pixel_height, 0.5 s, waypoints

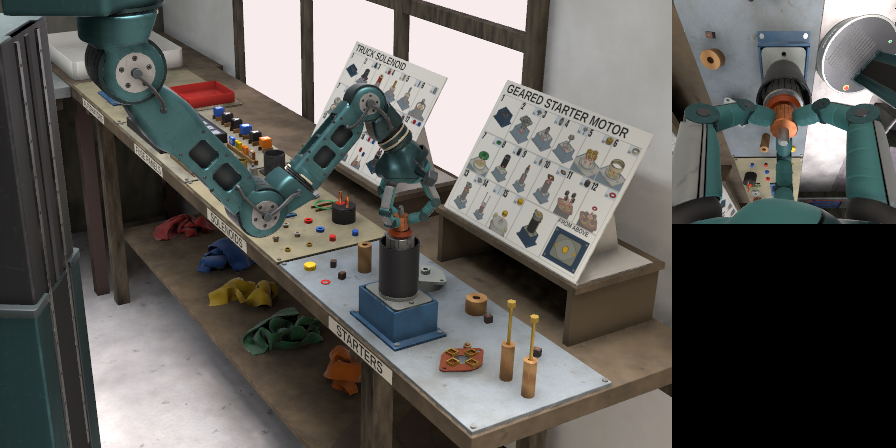R 117 736 1684, -1 100 0, -100 -1 2, 22, tips 0 -19 136, 16 10 136, -17 10 136. Base. Camera 951, 0 40 92, 100 0 0

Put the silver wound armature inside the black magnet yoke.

R399233193500500500485t500516488i476486478m524487476 B500500500
